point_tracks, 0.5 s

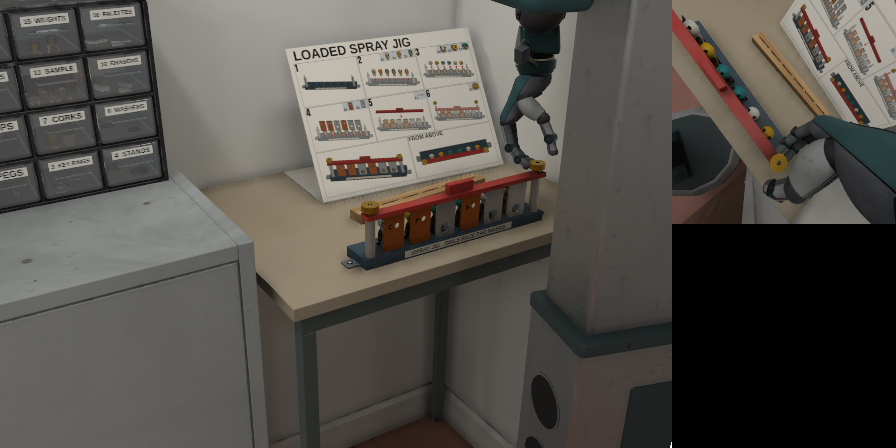R 346 -119 1261, 41 91 -9, -50 31 81, 39, tips 15 20 125, 24 74 125, 6 75 126. Base. Camera 551, -2 -91 -42
0: (508.1, 90.2, 1.272)
1: (551.1, 146.4, 1.237)
2: (525.9, 159.7, 1.285)
3: (0.015, 0.020, 0.125)
4: (0.024, 0.074, 0.125)
5: (0.006, 0.075, 0.126)
base: (0.000, 0.000, 0.000)

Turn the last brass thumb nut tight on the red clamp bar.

0: (550.4, 88.7, 1.278)
1: (535.7, 150.2, 1.238)
2: (538.2, 158.5, 1.278)
4: (0.024, 0.071, 0.125)
5: (0.006, 0.068, 0.125)
base: (0.000, 0.000, -0.001)
